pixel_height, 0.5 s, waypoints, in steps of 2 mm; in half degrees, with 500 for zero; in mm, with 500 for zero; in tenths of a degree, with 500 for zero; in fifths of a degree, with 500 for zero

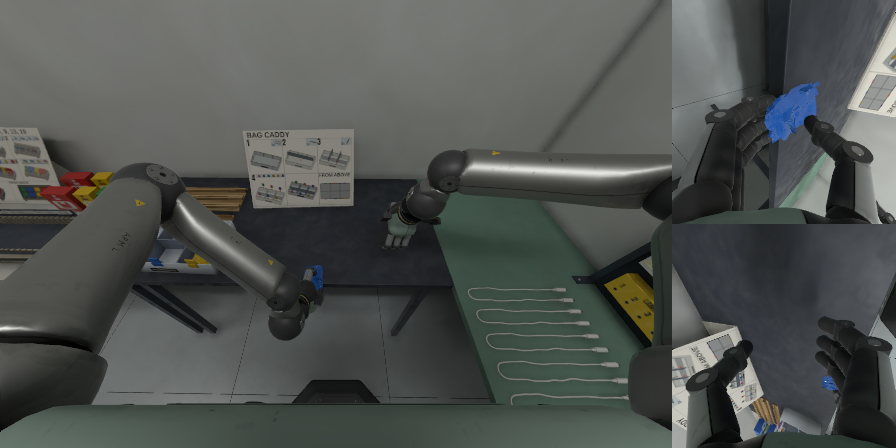R 162 527 437, -10 90 42, 0 42 -91, 75, tips 0 -47 145, 23 46 147, 0 46 147, -23 46 147. L -72 660 322, 14 70 70, 1 -71 71, 31, tips 0 33 145, 23 -18 147, 0 -16 147, -23 -16 147. Base. Head 0 49. Camera 1431, 0 75 66, 100 0 0

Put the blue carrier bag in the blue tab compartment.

R388228452500500500501t500500500i500501500m500501500r500501500 L313283385500500500483t500489502i500506500m500507499r500506500
